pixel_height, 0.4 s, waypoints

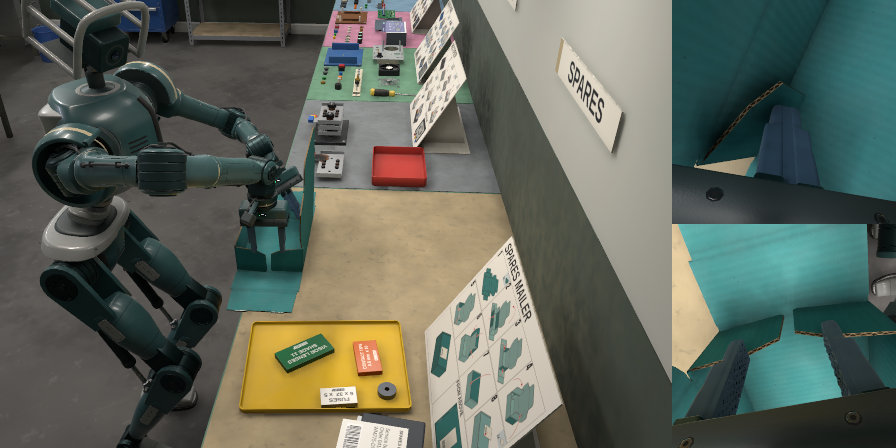R -167 861 1239, 3 100 0, -100 3 7, 58. L -104 896 1447, 50 78 -38, -86 48 -16, 0. Base. Camera 944, 0 54 84, 100 0 0

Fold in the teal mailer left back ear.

R267250073499500502502 L284207059501514513500 B500500500
